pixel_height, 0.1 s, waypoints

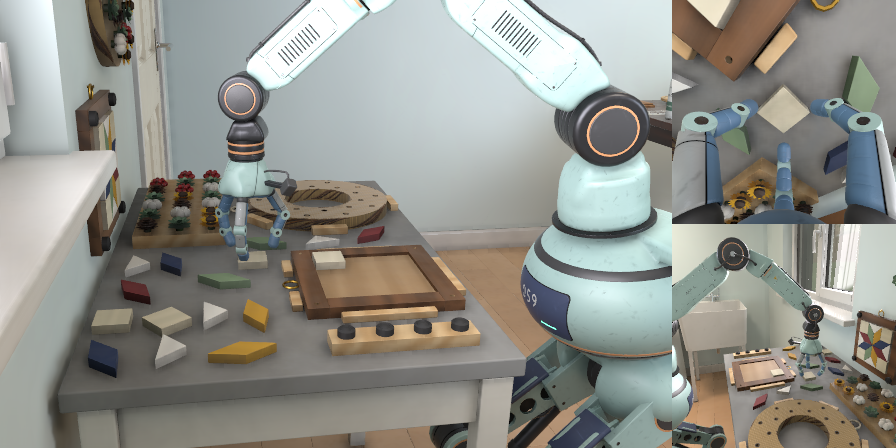R -143 407 1103, 0 100 0, -91 0 -41, 68, tips 0 -42 147, 36 21 147, -36 21 147. Base. Camera 443, 0 32 95, 100 -1 0

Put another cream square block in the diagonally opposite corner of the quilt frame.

R248243037500499500501t500500500i500500500m499501500 B501500500
